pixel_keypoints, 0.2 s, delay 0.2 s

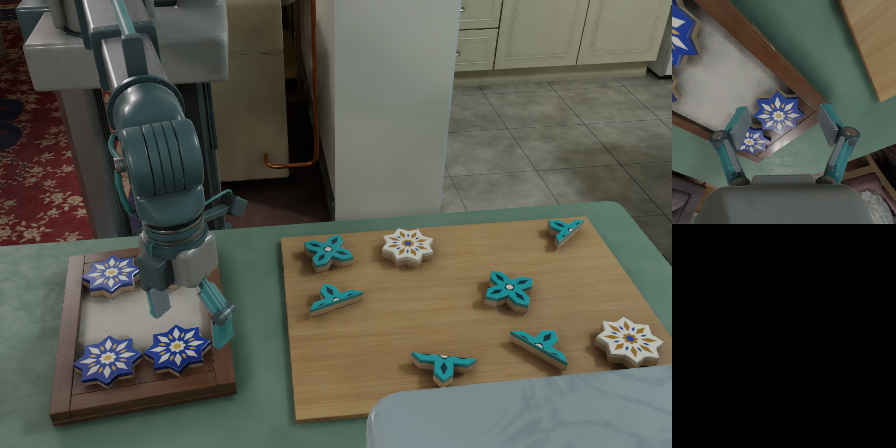R -172 119 823, 0 81 58, 85 30 -42, 85. Camera 637, 0 -81 -59

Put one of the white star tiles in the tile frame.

R431468561401564555473608556
